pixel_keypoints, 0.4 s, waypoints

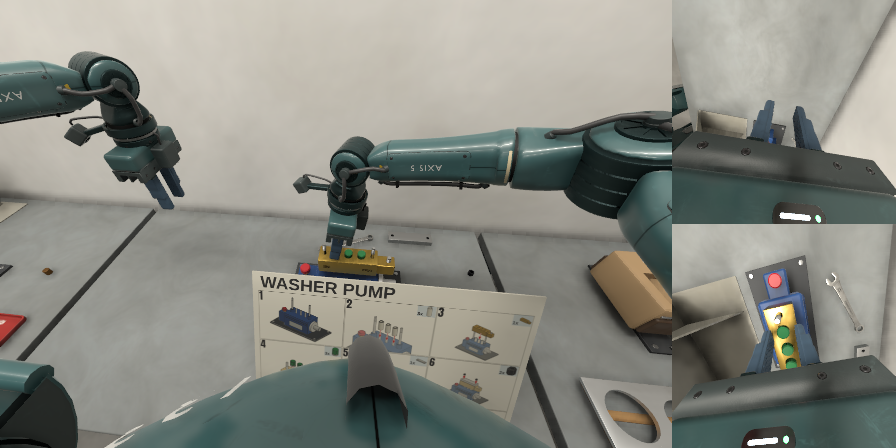R 0 48 545, -14 69 71, 11 -70 71, 30. L -323 -53 505, -1 71 71, 11 -70 71, 28. Base. Head 6 45. Camera 589, 0 -71 -71

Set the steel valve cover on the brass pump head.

R510387322504493338500462358 L304373498 B500500500
